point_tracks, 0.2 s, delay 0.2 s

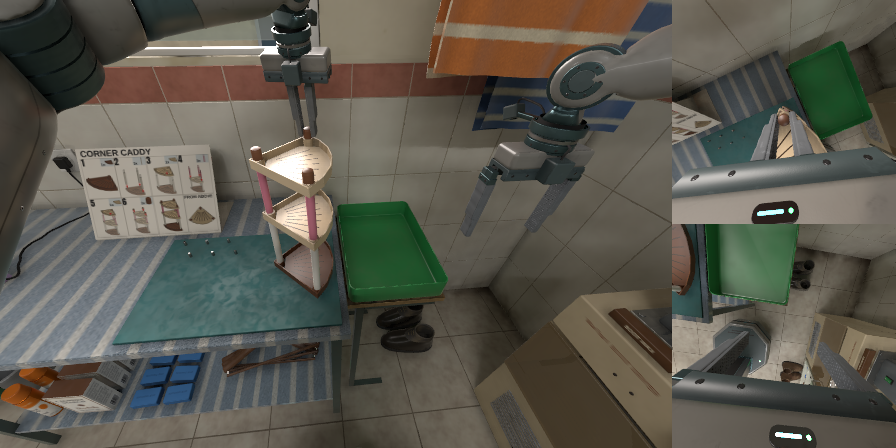R 330 5 484, 0 77 64, 100 -6 7, 128. L -69 -229 588, 5 59 81, 98 11 -14, 20. Base. Camera 582, 0 -76 -64
0: (530.6, 171.3, 0.407)
1: (464.0, 227.6, 0.479)
2: (534.0, 223.3, 0.489)
10: (298.0, 75.8, 0.491)
11: (314.5, 129.5, 0.585)
12: (298.6, 128.5, 0.591)
base: (0.000, 0.000, 0.000)

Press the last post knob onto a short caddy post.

0: (530.5, 171.5, 0.407)
1: (463.9, 227.7, 0.479)
2: (534.1, 223.4, 0.489)
10: (298.9, 78.0, 0.493)
11: (318.8, 131.6, 0.586)
12: (294.9, 129.9, 0.594)
